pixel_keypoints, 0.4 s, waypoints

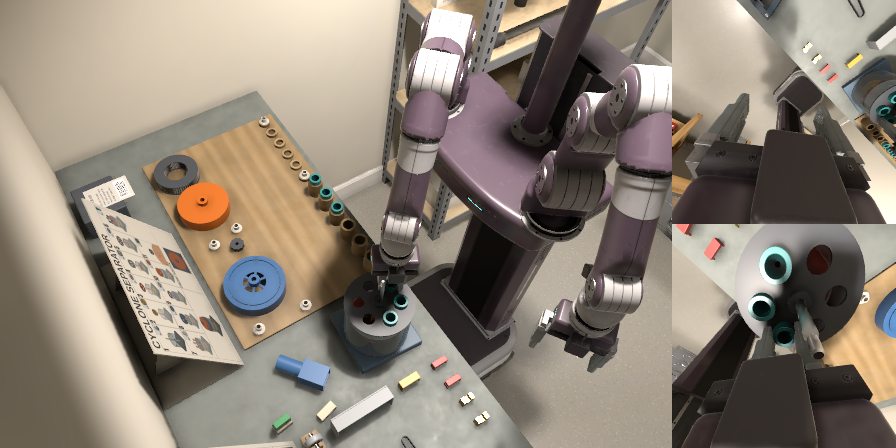R 119 128 1302, -2 57 82, -100 2 -3, 30. L 403 224 1057, -1 57 82, -90 -36 24, 94. Base. Camera 1313, 1 -57 -82

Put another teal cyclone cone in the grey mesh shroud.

R558544503558587503549588503 L749642500694666500757707500 B500501500
